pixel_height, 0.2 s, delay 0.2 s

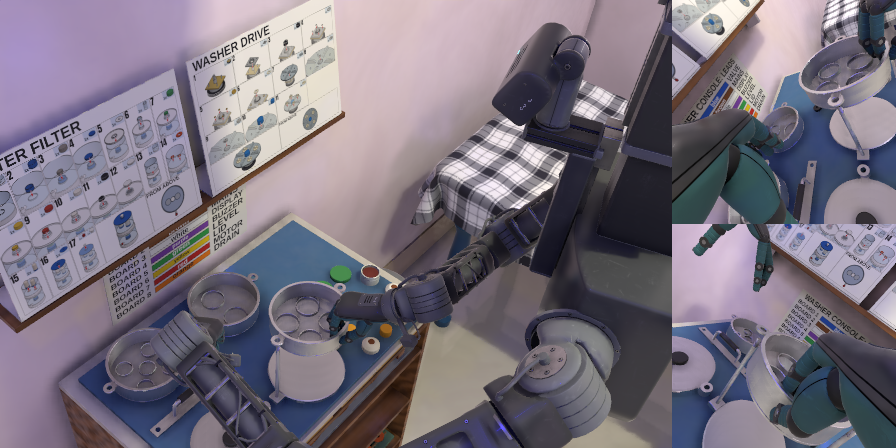R 88 1190 943, -25 97 6, -91 -26 32, 0, tips 17 40 124, 21 54 126, 5 50 124, -12 49 121. L -150 1145 833, 0 100 0, -8 0 -100, 96, tips 15 12 123, 21 -106 124, 4 -106 125, -13 -107 122. Base. Camera 1390, 5 68 73, 100 -7 0

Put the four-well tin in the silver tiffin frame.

R339339186499499503500t501535480i498475487m500493496r501495497 L210363245 B500500500
